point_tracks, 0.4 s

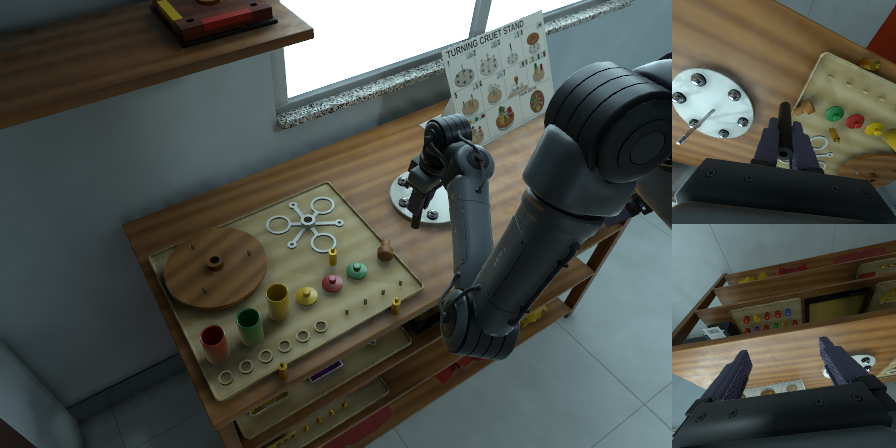R 631 -29 1093, -23 36 91, -84 39 -37, 94. L 178 -41 1082, -13 58 80, -73 49 -47, 19. Base. Camera 923, 0 -68 -73
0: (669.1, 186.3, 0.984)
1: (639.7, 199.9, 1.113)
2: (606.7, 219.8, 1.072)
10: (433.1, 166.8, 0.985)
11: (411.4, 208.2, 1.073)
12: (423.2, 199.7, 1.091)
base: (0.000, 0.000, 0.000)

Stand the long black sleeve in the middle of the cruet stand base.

0: (669.2, 186.2, 0.984)
1: (639.8, 199.9, 1.113)
2: (606.9, 219.7, 1.072)
10: (446.1, 121.3, 1.026)
11: (427.5, 163.0, 1.118)
12: (433.1, 158.9, 1.128)
